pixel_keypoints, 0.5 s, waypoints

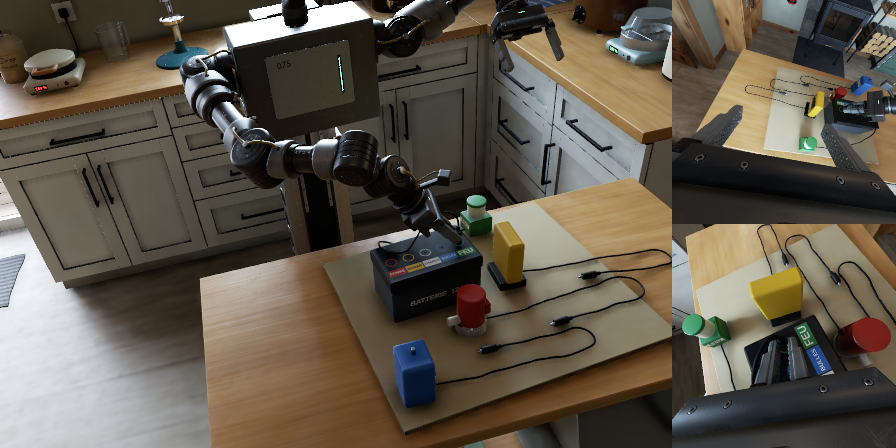R 246 22 1262, 72 54 44, 7 57 -82, 13. L 438 -363 1336, 27 93 -24, -96 24 -15, 110. Base. Camera 939, -12 -80 -59

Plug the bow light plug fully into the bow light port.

R579470500615513497618521505 L679186498670265499723247499 B500500500
